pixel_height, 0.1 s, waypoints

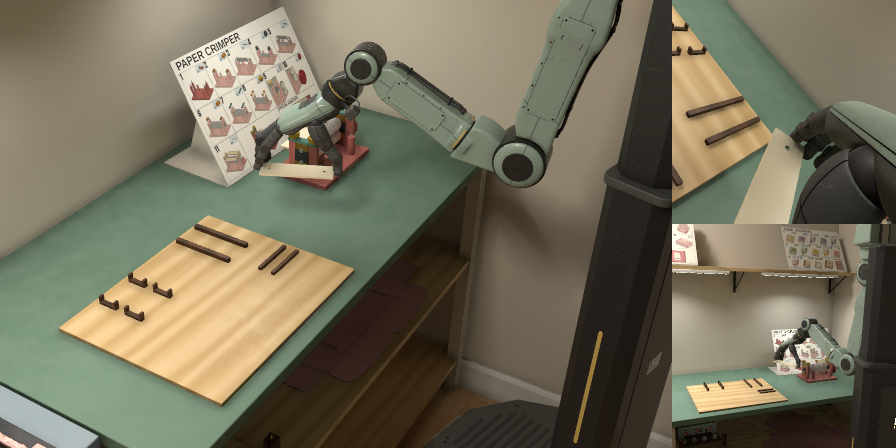R -51 953 1642, 0 100 0, -99 0 14, 115, tips 19 -23 141, 28 139 142, 5 132 145, -16 129 144. Base. Camera 1099, 1 55 83, 100 -3 0

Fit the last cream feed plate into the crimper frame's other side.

R314158146501543499500t500507502i499487505m501500500 B500500500
